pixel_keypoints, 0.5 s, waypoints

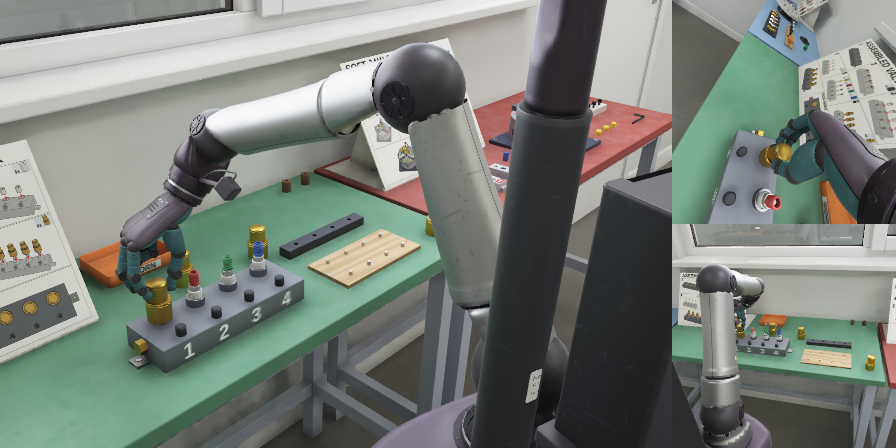R -261 91 1029, -1 90 44, -86 22 -46, 22, tips 15 28 125, 24 64 125, 6 64 125, -10 40 59, -21 40 53. Base. Camera 644, 2 -90 -44

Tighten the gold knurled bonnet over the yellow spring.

R314480500329594486314587515t502514496i499494498m500493498r500502498l500501499 B500500500
